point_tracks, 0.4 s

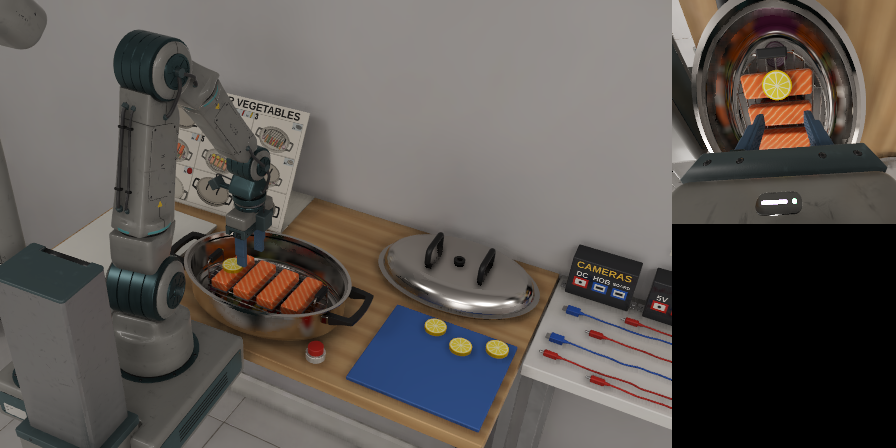R -182 62 1611, -4 83 55, 46 -47 75, 56. Base. Camera 1067, 4 -83 -56
0: (248.6, 204.3, 1.546)
1: (239.9, 261.0, 1.583)
2: (259.2, 243.3, 1.640)
base: (0.000, 0.000, 0.000)

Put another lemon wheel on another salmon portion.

0: (295.9, 208.4, 1.518)
1: (285.6, 266.4, 1.554)
2: (304.4, 247.6, 1.613)
